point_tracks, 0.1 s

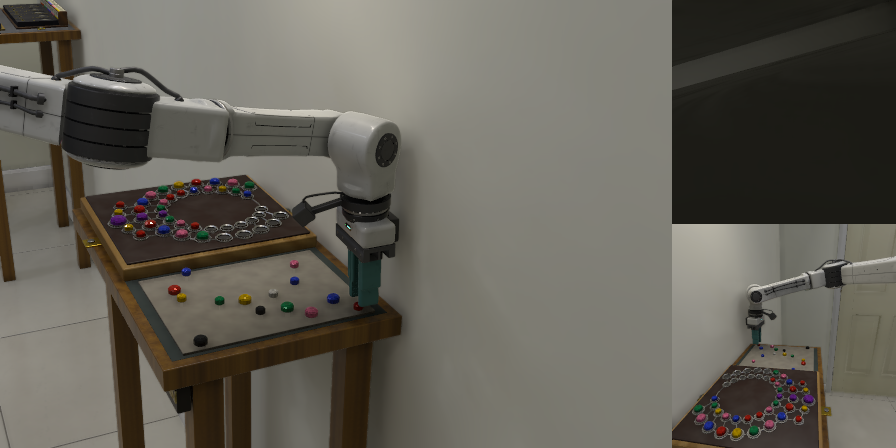R 40 98 1213, 0 91 41, 39 38 -84, 21. Base. Camera 600, 4 -92 -40
0: (364.2, 214.5, 1.163)
1: (356.9, 284.7, 1.230)
2: (368.8, 297.4, 1.196)
base: (0.000, 0.000, 0.000)

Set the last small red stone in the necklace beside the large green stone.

0: (364.1, 219.5, 1.166)
1: (356.8, 289.2, 1.233)
2: (368.7, 302.0, 1.199)
